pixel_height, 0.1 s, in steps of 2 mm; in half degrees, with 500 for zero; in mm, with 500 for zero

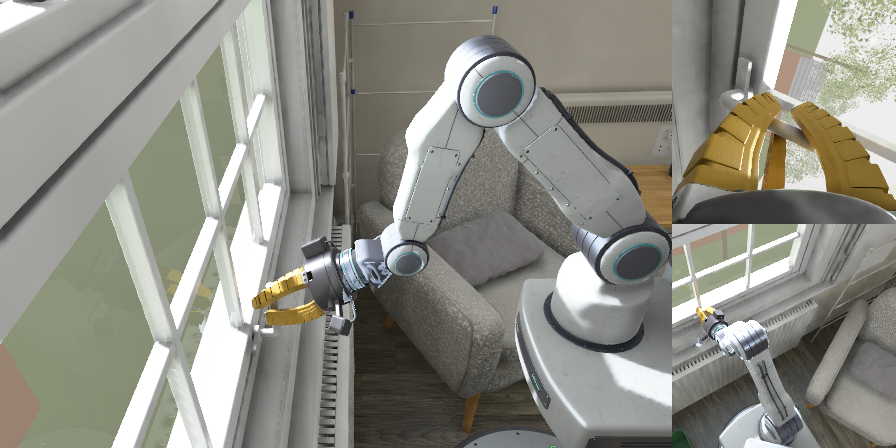R -138 577 597, -91 42 -3, -35 -78 -52, 16. Camera 1614, -2 58 82, 100 4 0

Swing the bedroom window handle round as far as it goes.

R264304518496503500497
